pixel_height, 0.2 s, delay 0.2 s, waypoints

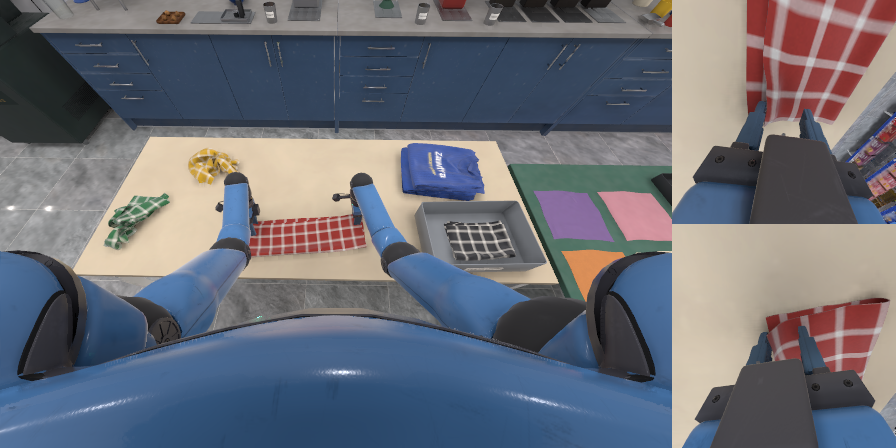R 88 840 478, 0 100 -3, 8 -3 -100, 40. L -346 834 425, 0 95 -30, 11 -30 -95, 50. Base. Head 0 62. Camera 867, 0 88 47, 100 0 0

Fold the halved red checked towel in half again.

R355210038510500500500 L252220045518500500500 B500501500
